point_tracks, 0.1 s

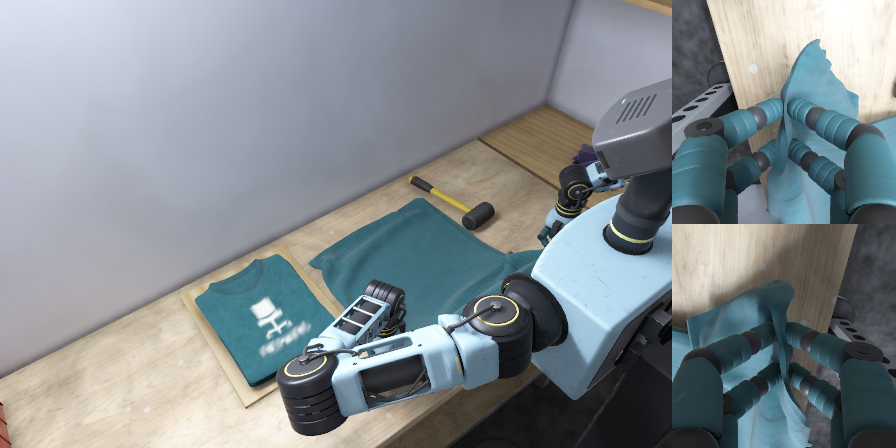R 585 66 1351, 9 74 67, 67 45 -59, 0, tips 18 -10 129, 19 6 128, -19 7 129, -19 -7 128. L 108 310 1139, 7 74 67, -43 -58 69, 0, tips 19 9 129, 19 -6 128, -19 -6 128, -19 8 129. Base. Camera 2049, -5 -71 -71
0: (565.5, 214.1, 1.271)
1: (552.4, 246.2, 1.357)
2: (559.4, 249.8, 1.345)
3: (0.018, -0.010, 0.129)
4: (0.019, 0.006, 0.128)
5: (-0.019, 0.007, 0.129)
6: (-0.019, -0.007, 0.128)
10: (382.9, 329.8, 1.058)
11: (381.2, 358.6, 1.145)
12: (385.7, 365.5, 1.132)
13: (0.019, 0.009, 0.129)
14: (0.019, -0.006, 0.128)
15: (-0.019, -0.006, 0.128)
16: (-0.019, 0.008, 0.129)
base: (0.000, 0.000, 0.000)

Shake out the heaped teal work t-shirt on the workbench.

0: (572.4, 226.5, 1.269)
1: (561.0, 259.3, 1.351)
2: (568.2, 262.7, 1.339)
3: (0.018, 0.009, 0.119)
4: (0.019, -0.020, 0.111)
5: (-0.019, -0.021, 0.110)
6: (-0.019, 0.019, 0.111)
10: (391.2, 344.6, 1.056)
11: (390.9, 374.5, 1.139)
12: (395.3, 381.4, 1.125)
13: (0.019, -0.008, 0.119)
14: (0.019, 0.020, 0.111)
15: (-0.019, 0.019, 0.111)
16: (-0.019, -0.019, 0.111)
